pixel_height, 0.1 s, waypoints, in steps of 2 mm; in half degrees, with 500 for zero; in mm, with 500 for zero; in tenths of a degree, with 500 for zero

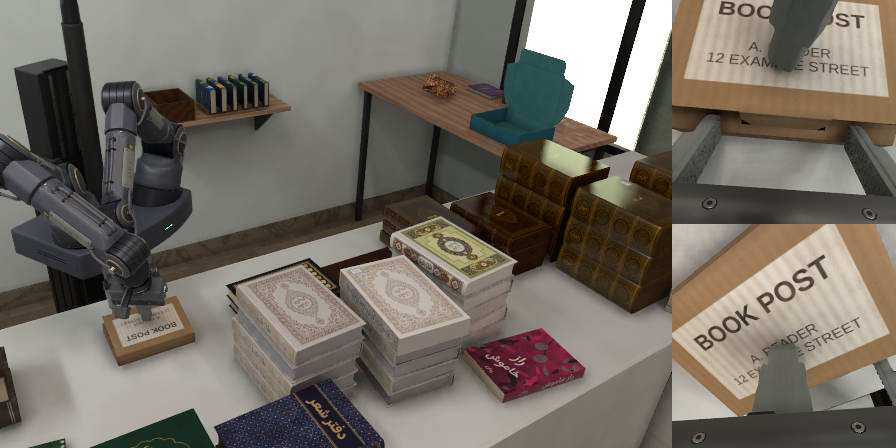R -387 897 1126, -1 94 34, -100 0 -3, 0. L -420 918 1176, 27 86 -43, -85 0 -53, 95. Base. Camera 1717, 3 49 87, 100 -5 0

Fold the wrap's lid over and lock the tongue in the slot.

R146316407499500499501 L138309396501500501500 B499499499
